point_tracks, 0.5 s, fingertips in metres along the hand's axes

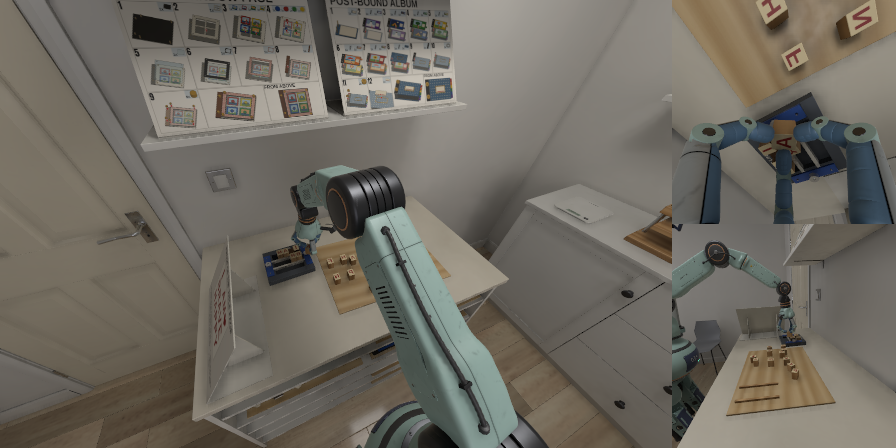R -100 89 858, -3 70 71, -62 55 -56, 25, tips 0 -20 132, 18 10 133, -18 10 133. Base. Camera 722, 0 -76 -65
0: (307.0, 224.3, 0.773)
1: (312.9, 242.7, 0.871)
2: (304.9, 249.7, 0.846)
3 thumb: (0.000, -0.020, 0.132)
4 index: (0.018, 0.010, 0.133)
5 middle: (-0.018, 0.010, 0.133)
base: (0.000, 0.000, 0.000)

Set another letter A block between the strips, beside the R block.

0: (281.2, 229.2, 0.775)
1: (286.6, 247.0, 0.873)
2: (284.3, 253.2, 0.852)
3 thumb: (0.000, -0.014, 0.129)
4 index: (0.007, 0.005, 0.126)
5 middle: (-0.008, 0.005, 0.127)
